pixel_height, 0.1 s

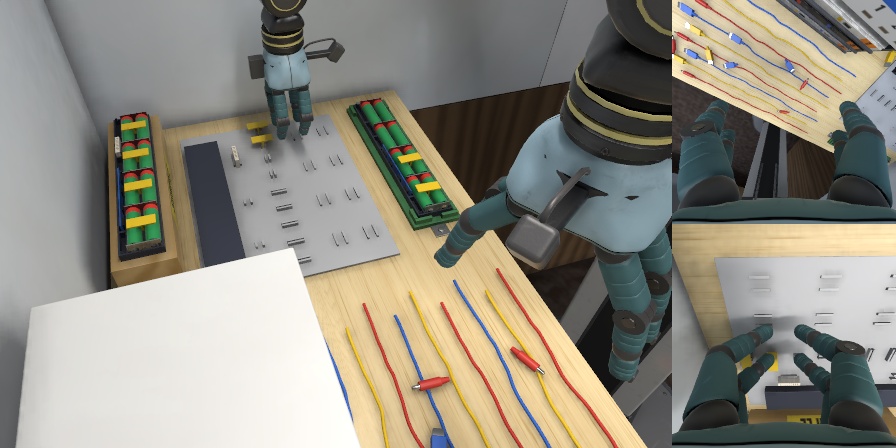R -74 505 706, 1 100 -1, 29 -1 -96, 21, tips 18 -19 131, 19 19 131, -19 19 131, -19 -19 131. L 145 293 218, 0 100 0, -73 0 68, 112, tips 19 66 131, 19 -66 131, -19 -66 131, -19 66 131. Base. Camera 561, 0 73 69, 100 0 0

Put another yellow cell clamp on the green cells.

R272122050502501501501t500500500i500500500m500500500r500499500 L541286267500500500500 B500500500
